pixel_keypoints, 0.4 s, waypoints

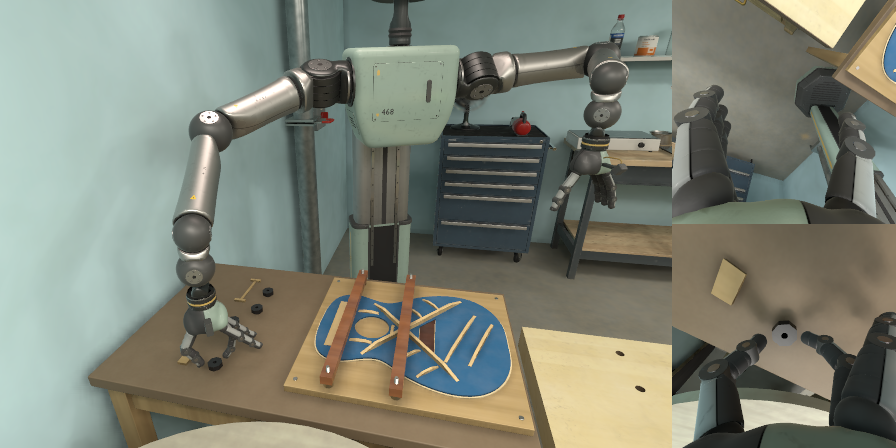R -282 303 901, 2 91 41, 90 -20 39, 40, tips 0 -30 145, 23 99 132, 0 28 146, -23 101 130. L 654 -57 1050, 3 91 41, -98 10 -14, 126, tips 0 76 145, 23 -74 147, 0 -74 147, -23 -74 147. Base. Camera 670, -3 -91 -41

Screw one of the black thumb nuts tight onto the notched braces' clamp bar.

R370639507367709508389697504t500500500i500503497m500500500r500502499 L752402500717471500766463500 B500500500
